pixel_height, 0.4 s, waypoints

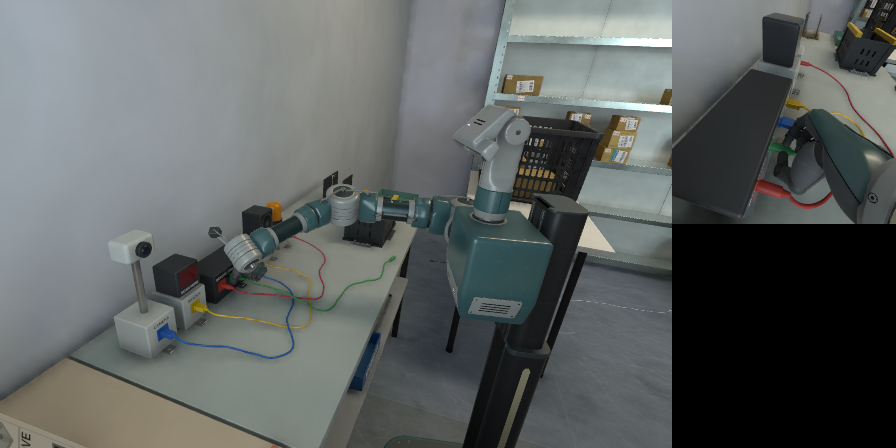R -255 591 925, -43 88 19, 41 0 91, 1, tips 18 35 106, 18 57 108, 6 45 63, -10 43 56, -22 42 51. Base. Camera 630, 2 39 92, 100 -5 0

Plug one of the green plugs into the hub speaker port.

R236279039500500500500t500499500i500501500m500500500r500499501l501500501 B500500500
